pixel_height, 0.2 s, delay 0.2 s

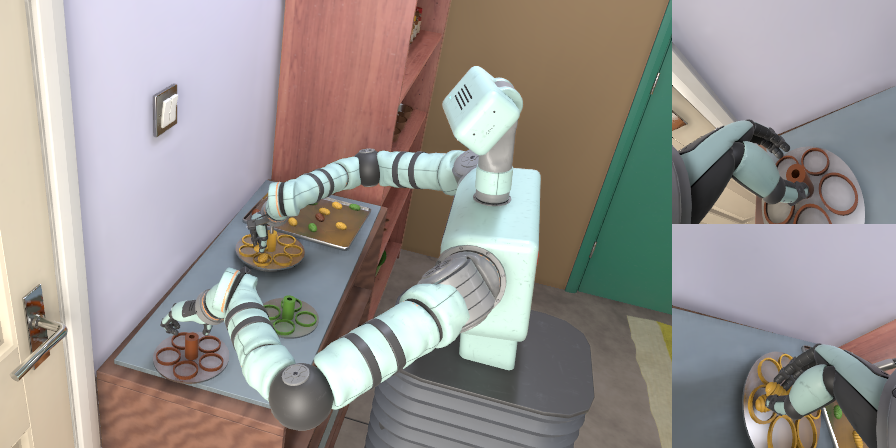R -83 872 1367, 2 100 0, -46 1 89, 16, tips 13 24 105, 17 52 106, 3 54 105. L -184 863 1022, 3 93 36, 100 0 -6, 45, tips 13 -10 104, 18 -68 106, 4 -68 105. Base. Camera 948, 6 50 86, 99 -12 0

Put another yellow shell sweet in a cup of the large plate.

R246244051499511502485t501507499i500495499m500498500 L190328086500500500501t500500500i500499499m500500500 B500500500
